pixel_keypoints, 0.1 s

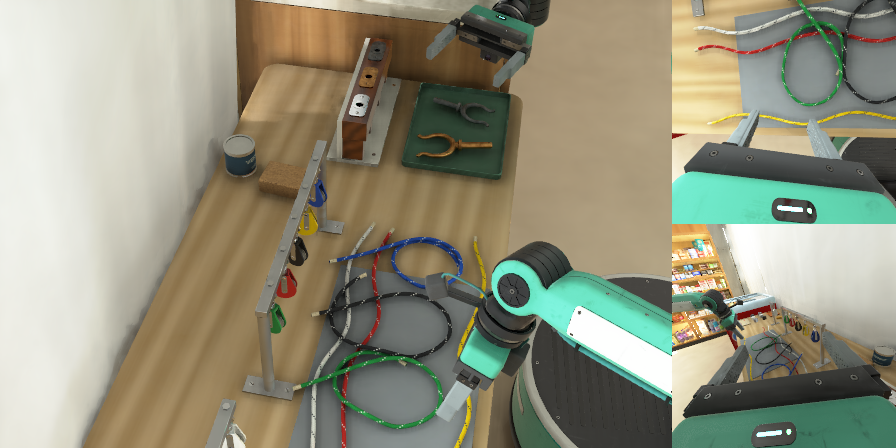R 203 -250 1357, -59 61 -52, -80 -43 41, 110. L 155 213 1111, -32 72 61, 40 -48 78, 72. Base. Camera 1031, 0 -71 -70

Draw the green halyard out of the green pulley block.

R665204500 L668617470641668486611763457 B500500500
